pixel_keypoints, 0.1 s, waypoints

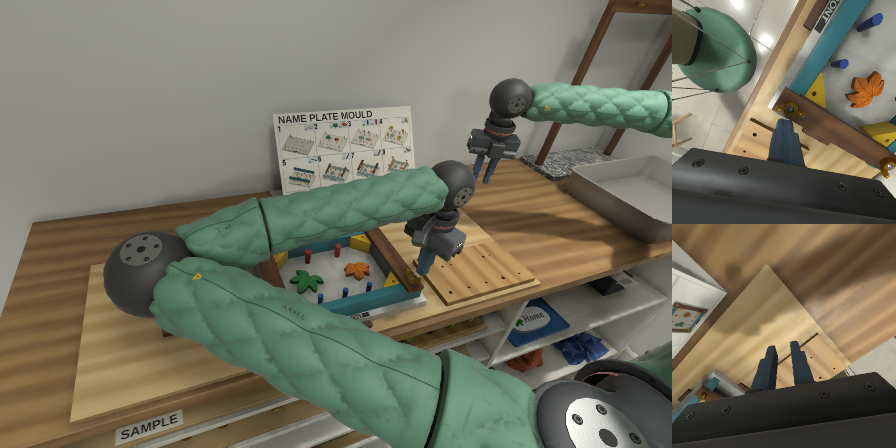R 378 -121 988, -9 79 60, 99 15 -5, 19. L 186 95 803, -9 79 60, -65 -51 57, 0. Camera 647, 9 -79 -60

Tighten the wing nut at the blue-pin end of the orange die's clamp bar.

R658366499 L603506484584569486591577486
